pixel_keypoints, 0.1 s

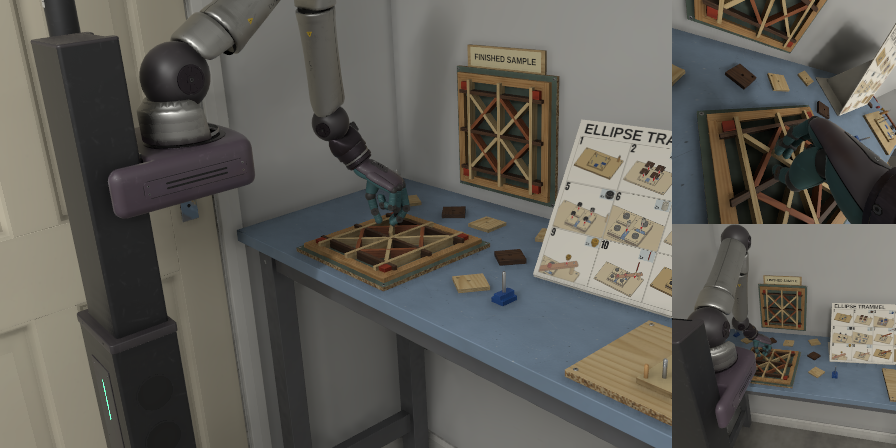R 106 -13 1661, 2 93 36, 99 4 -16, 14, tips 15 32 124, 23 59 125, 7 62 125, -10 41 65, -22 39 60. Base. Camera 1508, -8 -93 -35

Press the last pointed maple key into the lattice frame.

R549417502540497503558499502t500500500i501503501m500500500r500500499l500500500
